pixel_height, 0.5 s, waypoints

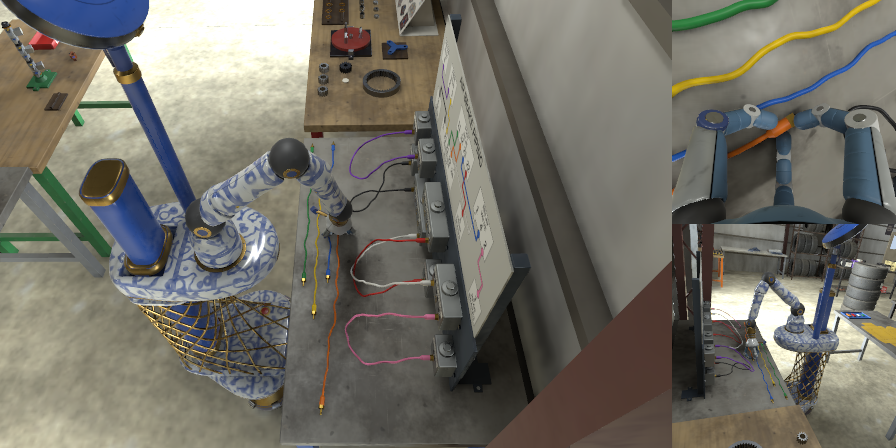R -33 1300 932, -5 92 39, 81 -19 56, 20, tips 0 -17 132, 17 11 130, -15 8 133. Base. Camera 1305, -2 81 59, 100 3 0

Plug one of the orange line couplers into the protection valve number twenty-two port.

R337227004527501502480t500507497i492495497m511495493 B500500500
